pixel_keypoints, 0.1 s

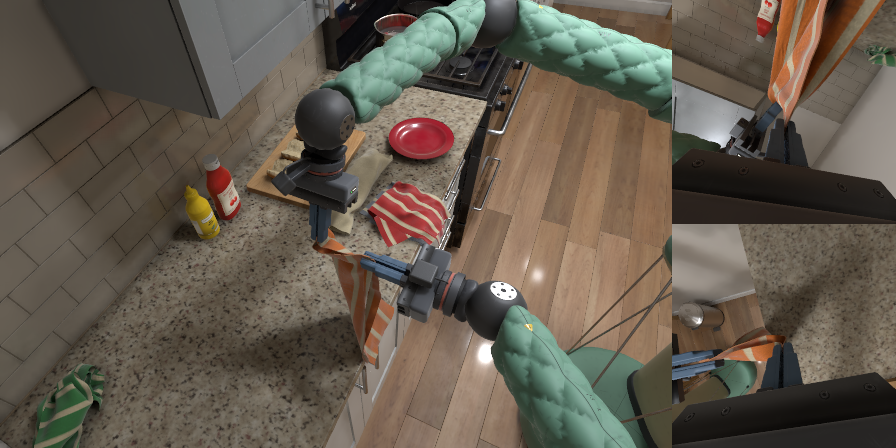R -29 16 758, -6 81 58, -88 -32 36, 2. L 56 62 722, -87 -32 36, -46 80 -39, 3. Base. Camera 1366, -8 -64 -76

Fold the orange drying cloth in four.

R493389491492485492484481489 L608562490536530491541518490 B500500500
